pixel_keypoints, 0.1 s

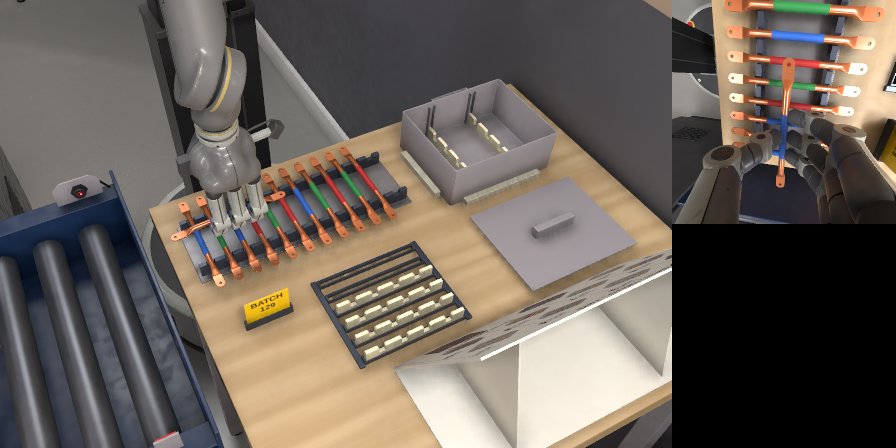R -172 -23 1087, -4 59 81, 49 71 -50, 4, tips 0 -15 176, 30 13 178, 0 12 178, -30 12 179. Base. Camera 1714, -1 -66 -75

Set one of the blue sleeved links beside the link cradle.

R381412504387478502391492504t500515494i500493497m500492497r500491497 B500500500
